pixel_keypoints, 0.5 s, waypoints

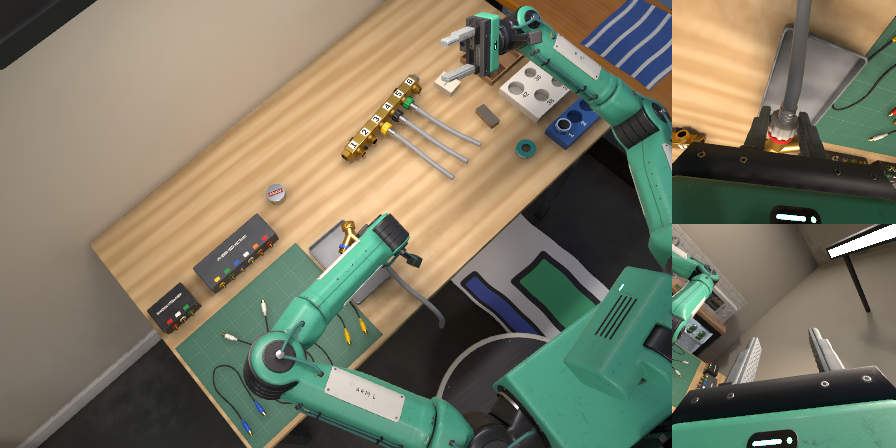R 216 -316 1148, -78 43 -44, -13 -81 -57, 60. L 74 59 1449, -16 17 97, -64 73 -23, 33. Camera 2332, -11 -35 -93

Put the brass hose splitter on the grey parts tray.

R652226500 L530541531515558530526540528
